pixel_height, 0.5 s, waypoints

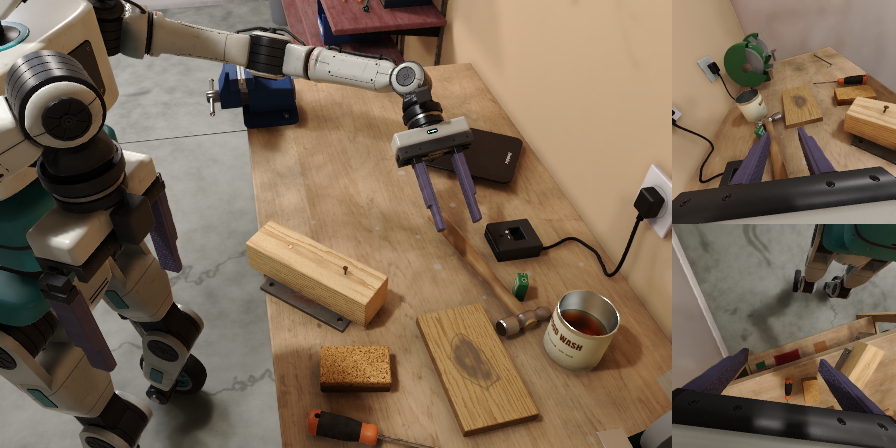R -219 493 387, 0 100 0, 30 0 95, 128. L 197 646 688, 26 52 -82, -96 13 -23, 50. Camera 754, 0 69 72, 100 1 0

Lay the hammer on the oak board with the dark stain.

R137306262500500500500 L466215084489479511500
